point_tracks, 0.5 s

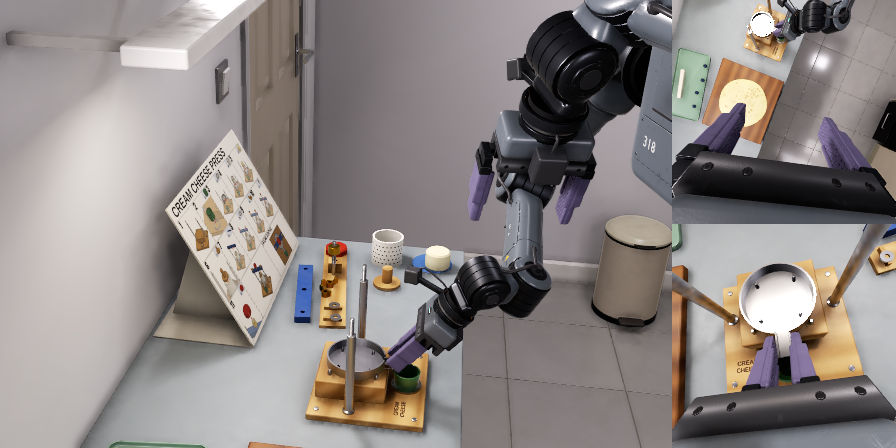R 106 229 1454, -64 65 42, 14 -43 89, 19. L 212 -20 977, -9 69 72, 100 4 8, 94. Base. Camera 907, 3 -90 -44
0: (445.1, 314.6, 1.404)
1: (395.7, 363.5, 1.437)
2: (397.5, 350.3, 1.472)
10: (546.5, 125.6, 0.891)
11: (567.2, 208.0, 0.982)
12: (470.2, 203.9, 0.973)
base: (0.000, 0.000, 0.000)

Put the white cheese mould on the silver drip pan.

0: (445.7, 313.1, 1.402)
1: (395.7, 364.1, 1.429)
2: (398.1, 346.5, 1.475)
10: (546.4, 125.3, 0.891)
11: (567.0, 207.8, 0.982)
12: (470.0, 203.6, 0.973)
